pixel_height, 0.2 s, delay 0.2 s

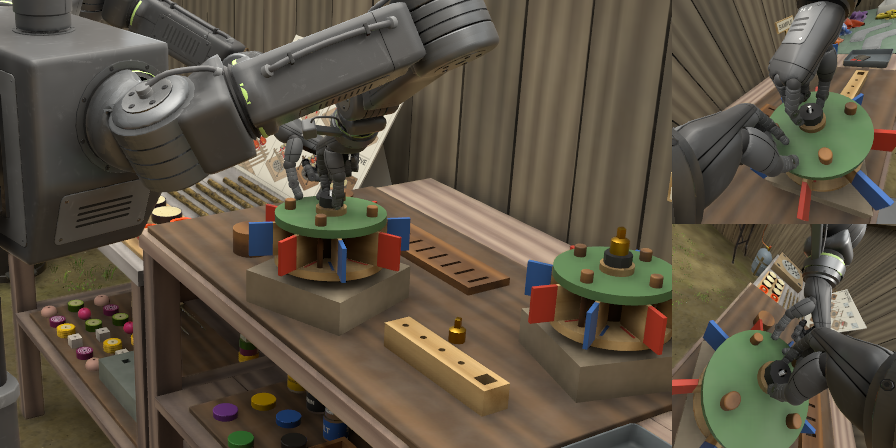R 9 534 1499, 1 100 0, -33 0 95, 17, tips 12 18 104, 12 58 105, 6 37 56, -8 34 50, -18 34 45. L -22 547 1551, 1 91 -42, -100 0 -1, 9, tips 13 -24 104, 13 -55 105, 5 -37 63, -8 -34 56, -18 -33 50. Base. Camera 705, 1 36 93, 100 -3 0

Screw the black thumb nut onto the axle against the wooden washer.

R330196171500571501485t503520495i503479493m500500498r500501498l500500498 L308193156500500500501t500501500i500500501m500500499r500500500l500500500 B500500500
